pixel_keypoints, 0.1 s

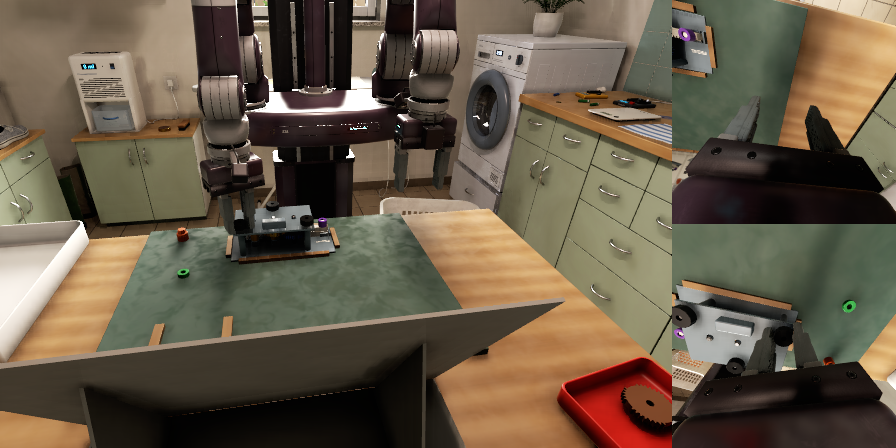R -177 -2 727, -1 87 50, -84 27 -47, 27. L 155 -78 741, -1 87 49, 99 -7 15, 65. Base. Camera 444, 1 -87 -49

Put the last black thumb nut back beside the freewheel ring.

R395406499419494498387503502 L589341499 B500500500
